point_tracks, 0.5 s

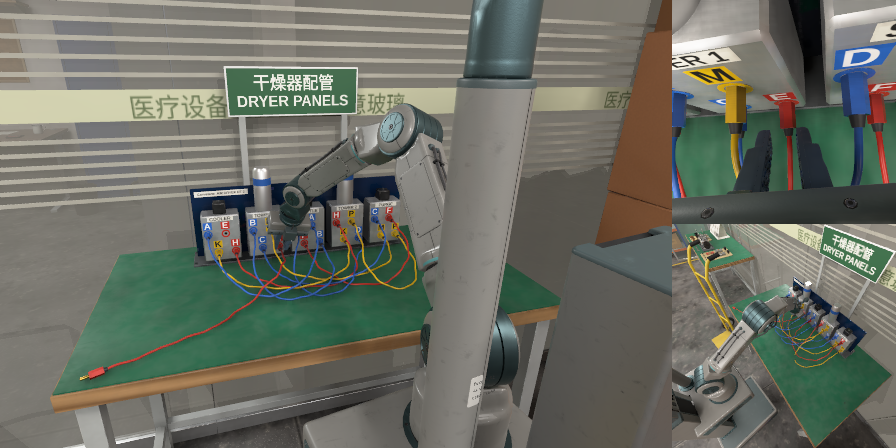R -159 60 1170, -31 63 71, 93 6 36, 21. Camera 535, 1 -93 -36
0: (289.7, 217.1, 1.085)
1: (273.1, 243.6, 1.163)
2: (286.9, 244.1, 1.177)

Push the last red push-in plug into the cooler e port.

0: (277.5, 208.2, 0.980)
1: (254.7, 241.3, 1.040)
2: (269.7, 239.4, 1.067)
